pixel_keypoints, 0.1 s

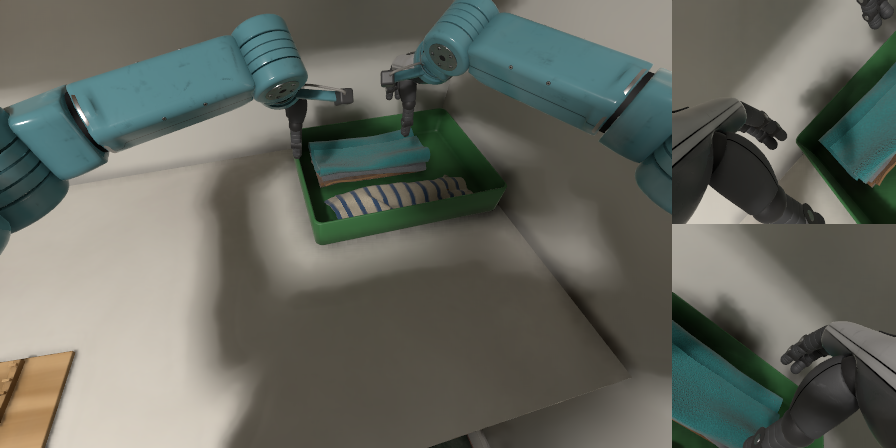R 119 -215 613, -2 52 86, -14 -85 51, 85, tips 15 -3 125, 22 97 125, 4 97 125. L -71 -167 576, -2 52 85, 10 85 -52, 85, tips 15 3 124, 21 -97 125, 4 -97 126. Base. Head 0 52. Camera 520, 0 -62 -78

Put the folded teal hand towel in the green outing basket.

R562233462556360466544299473t500497500i500503500m500503500 L427264450439397456439328464t500503500i500497500m500497500 B500500500
